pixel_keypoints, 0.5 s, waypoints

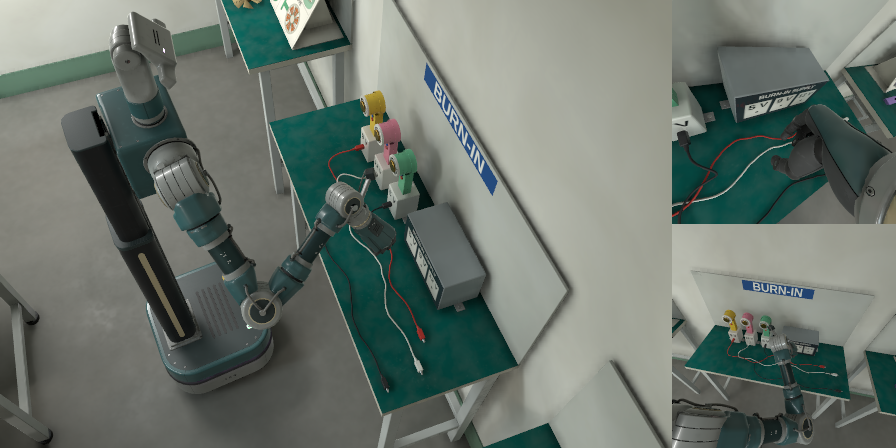R 111 41 1719, -4 31 95, 87 48 -12, 16, tips 15 25 124, 15 69 125, 6 43 75, -10 40 67, -22 39 59. Base. Camera 2396, 0 -54 -84

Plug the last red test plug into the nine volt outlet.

R561537482547577470561578473t500500500i500500500m500500499r500500500l500500500 B500500500
